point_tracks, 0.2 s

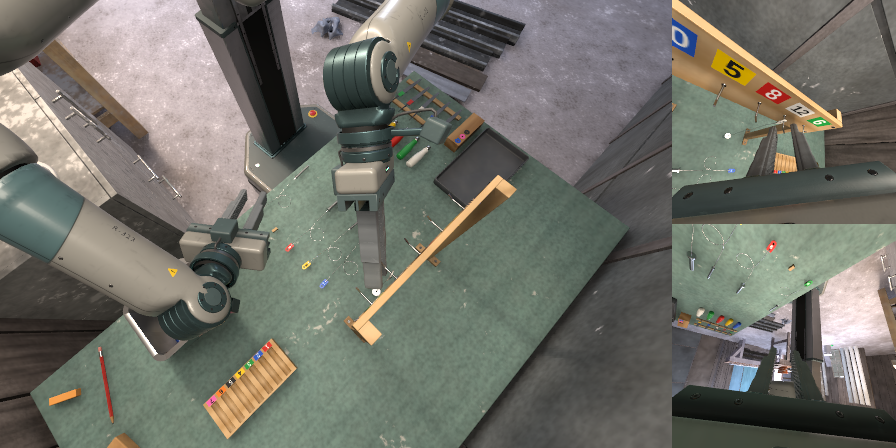R -166 -51 601, 8 -62 78, -99 -12 0, 28. L 58 71 439, 11 93 36, -32 38 -87, 25. Camera 778, -2 -32 -95
0: (230.9, 237.3, 0.507)
1: (263.6, 199.0, 0.601)
2: (239.7, 196.1, 0.601)
10: (368.9, 192.6, 0.396)
11: (371.7, 280.6, 0.419)
12: (377.9, 264.5, 0.459)

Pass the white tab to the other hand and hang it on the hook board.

0: (230.8, 237.3, 0.507)
1: (263.6, 199.0, 0.601)
2: (239.7, 196.1, 0.601)
10: (368.8, 192.5, 0.396)
11: (371.4, 281.0, 0.418)
12: (378.0, 263.9, 0.460)
